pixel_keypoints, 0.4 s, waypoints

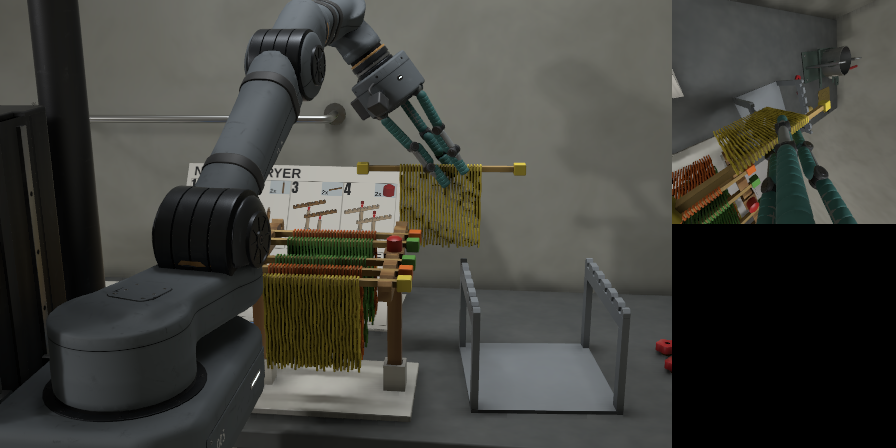R 181 -82 1345, 60 79 14, 74 -61 26, 24. Base. Camera 581, -2 -97 -26

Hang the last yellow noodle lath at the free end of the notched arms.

R495364519531465518549442517
